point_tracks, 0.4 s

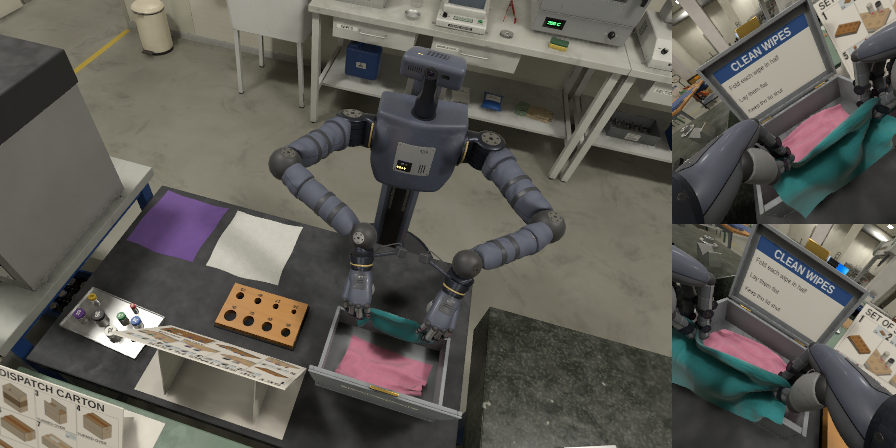R 81 246 1186, 9 72 69, -21 69 -70, 0, tips 14 38 125, 22 50 126, 5 49 125, -13 47 122, -28 48 109. L 233 285 1165, -25 63 73, 35 -65 68, 0, tips 12 -45 123, 22 -52 126, 4 -57 123, -12 -48 122, -28 -50 109. Base. Camera 2005, 6 -63 -77
0: (362.6, 285.1, 1.103)
1: (365.1, 309.4, 1.193)
2: (363.9, 315.5, 1.179)
3: (0.014, 0.038, 0.125)
4: (0.022, 0.050, 0.126)
5: (0.005, 0.049, 0.125)
6: (-0.013, 0.047, 0.122)
7: (-0.028, 0.048, 0.109)
10: (440.4, 307.0, 1.077)
11: (422.0, 325.6, 1.172)
12: (420.4, 331.7, 1.158)
13: (0.012, -0.045, 0.123)
14: (0.022, -0.052, 0.126)
15: (0.004, -0.057, 0.123)
16: (-0.012, -0.048, 0.122)
17: (-0.028, -0.050, 0.109)
base: (0.000, 0.000, 0.000)

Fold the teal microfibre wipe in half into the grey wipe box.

0: (359.2, 296.2, 1.103)
1: (362.0, 320.2, 1.191)
2: (360.8, 326.3, 1.177)
3: (0.022, 0.084, 0.097)
4: (0.017, 0.023, 0.110)
5: (0.005, 0.035, 0.118)
10: (437.6, 318.8, 1.075)
11: (419.3, 336.9, 1.170)
12: (417.7, 343.0, 1.156)
13: (0.022, -0.086, 0.096)
14: (0.018, -0.023, 0.111)
15: (0.005, -0.048, 0.120)
17: (-0.028, -0.051, 0.109)
